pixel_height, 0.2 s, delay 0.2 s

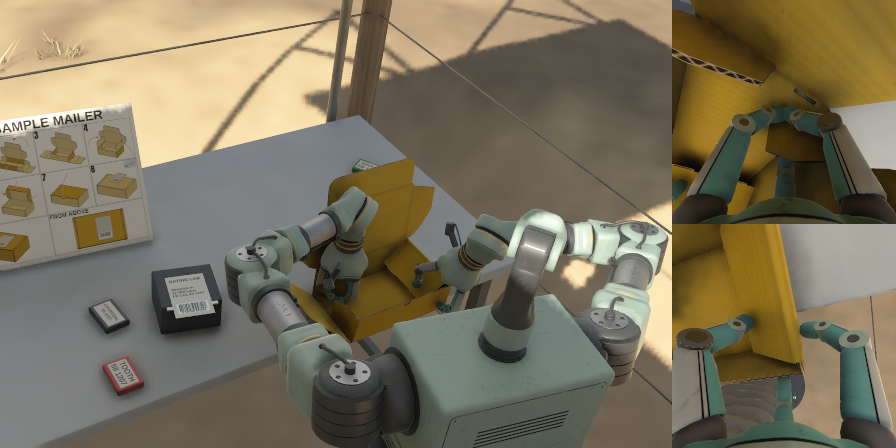R 368 1249 1387, -24 92 31, 94 30 -15, 53, tips 0 -46 146, 25 14 145, -25 14 145. L 160 1274 1368, -1 100 3, -99 0 -14, 0, tips 0 6 145, 4 -2 145, -10 -2 145. Base. Camera 1291, 8 62 78, 99 -12 0

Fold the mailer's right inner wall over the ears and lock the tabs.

R441291037503486493478t500509499i495497500m505497499 L336303001497500500520t500481488i475514479m526512482 B500500500
